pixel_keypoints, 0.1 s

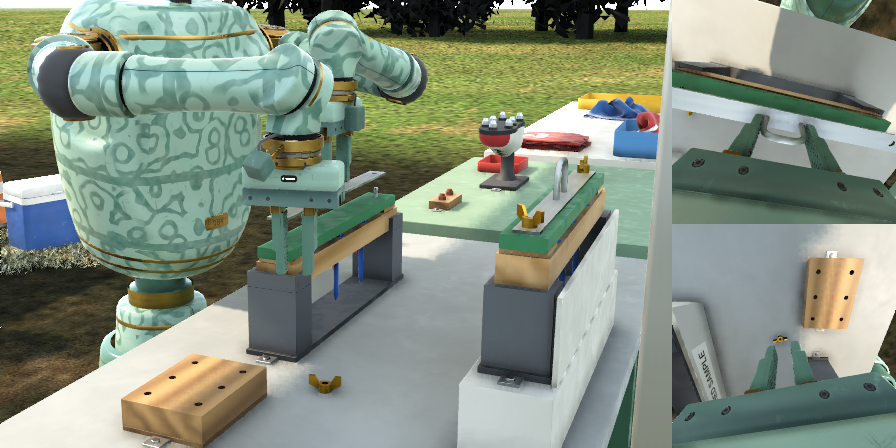R -48 46 1044, 0 97 26, -98 -4 17, 20. L -3 -72 1381, 0 97 24, 41 -21 88, 57. Base. Camera 486, 0 -97 -24

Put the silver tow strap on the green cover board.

R457408500 L499322501508432498491442505
